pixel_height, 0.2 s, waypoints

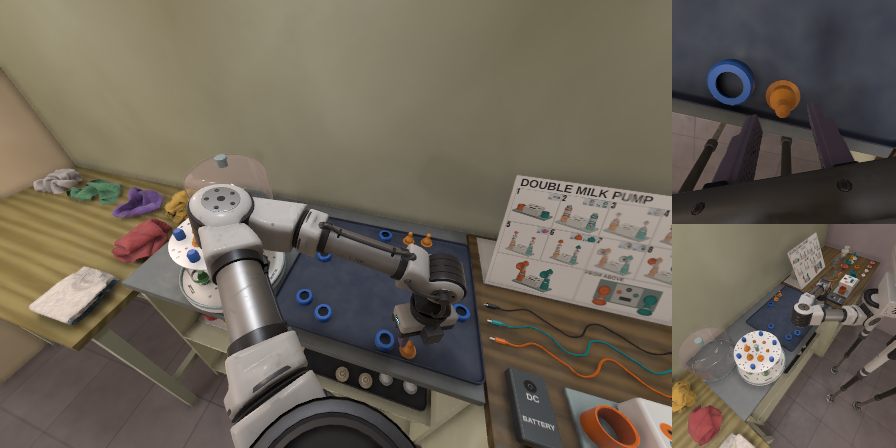R 173 557 244, 0 100 0, 98 0 18, 42. Base. Camera 626, 0 66 75, 100 0 0

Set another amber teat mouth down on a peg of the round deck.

R412339062500495500500 B500500500
